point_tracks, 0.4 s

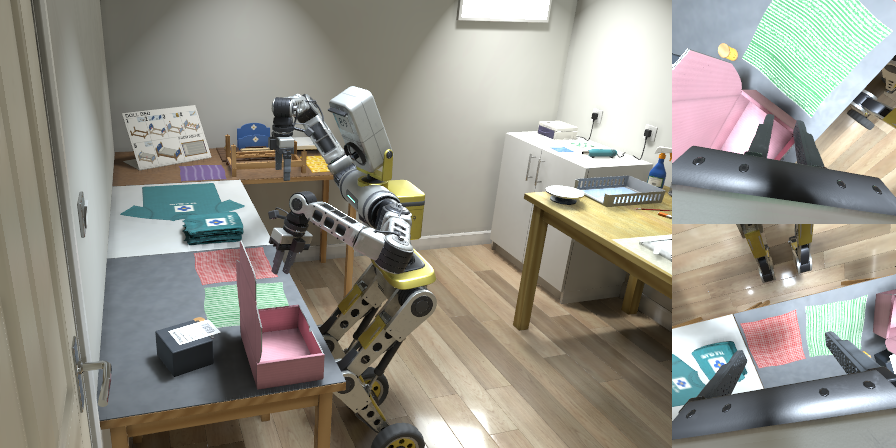R -174 -171 1988, -4 93 37, 30 37 -88, 110. L -156 128 1735, -32 89 32, 73 2 68, 29. Base. Camera 955, 4 -93 -38
0: (282.0, 134.2, 1.943)
1: (277.3, 164.7, 2.045)
2: (286.1, 176.4, 1.931)
10: (292.6, 230.7, 1.696)
11: (286.8, 267.9, 1.751)
12: (273.1, 268.4, 1.718)
base: (0.000, 0.000, 0.000)

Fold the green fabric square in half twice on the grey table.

0: (282.0, 134.2, 1.943)
1: (277.4, 164.6, 2.045)
2: (286.2, 176.3, 1.930)
10: (295.1, 253.6, 1.720)
11: (302.3, 290.6, 1.772)
12: (285.6, 291.8, 1.759)
